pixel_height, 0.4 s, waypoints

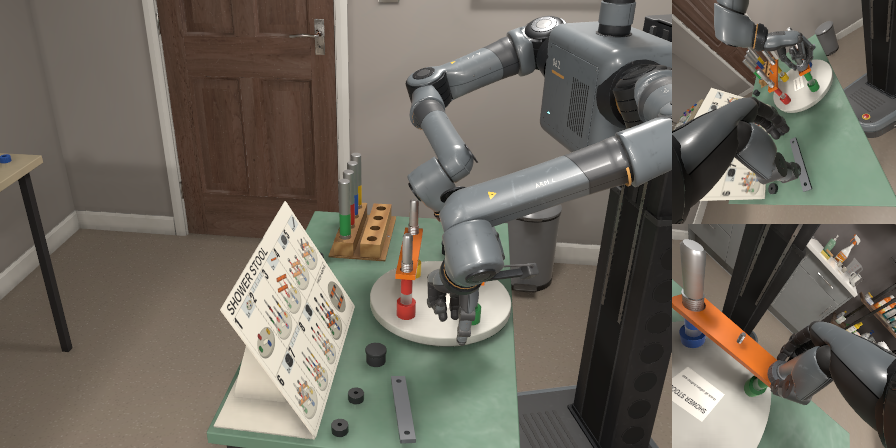R 269 750 1249, -2 100 0, 100 2 -6, 29, tips 16 23 123, 26 69 124, 6 70 124, -13 42 57. L 181 684 951, 0 100 -1, 16 -1 -99, 51, tips 17 -13 124, 27 -80 125, 6 -80 124, -13 -40 67. Base. Camera 916, -1 46 89, 100 3 0

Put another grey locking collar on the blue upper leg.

R475264165498596501485t504524493i499491498m500489496r500501499 L455322232500500500501t500500500i500500500m500500500r500500499 B500500500
